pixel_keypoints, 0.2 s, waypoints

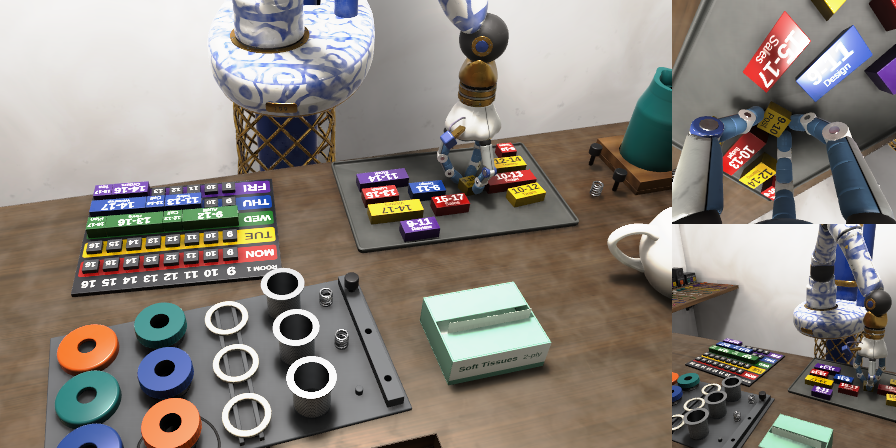R 231 -85 1126, 2 80 60, -41 -55 73, 25, tips 0 -34 147, 12 7 146, -12 7 147. Base. Camera 706, 1 -75 -66

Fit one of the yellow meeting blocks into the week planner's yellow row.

R637333496634430501625417492t500508498i498495498m502494498 B500500500
